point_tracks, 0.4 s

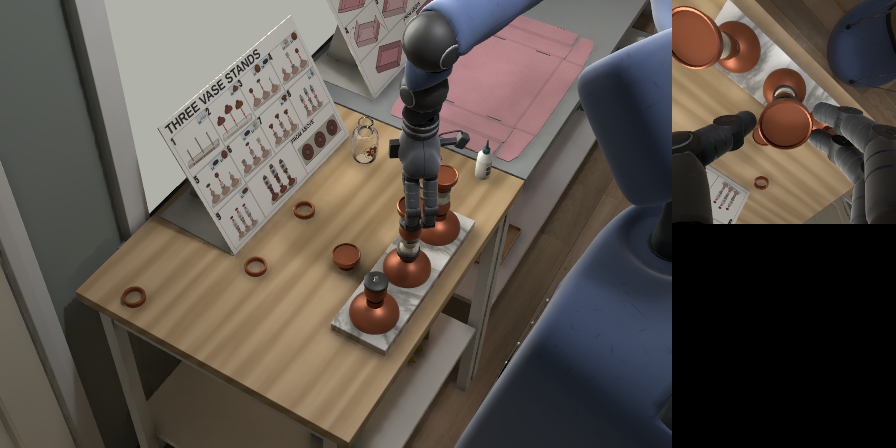R 138 -37 1642, 0 67 74, 11 74 -67, 57, tips 0 -40 176, 15 39 178, -15 39 178. Base. Camera 1399, 1 -67 -74
0: (417.1, 153.3, 1.553)
1: (409.1, 187.1, 1.668)
2: (416.3, 218.3, 1.617)
3: (0.000, -0.040, 0.176)
4: (0.015, 0.039, 0.178)
5: (-0.015, 0.039, 0.178)
base: (0.000, 0.000, 0.000)

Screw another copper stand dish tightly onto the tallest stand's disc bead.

0: (416.6, 153.5, 1.552)
1: (394.4, 193.0, 1.657)
2: (430.2, 212.3, 1.626)
3: (0.000, -0.041, 0.176)
4: (0.015, 0.038, 0.178)
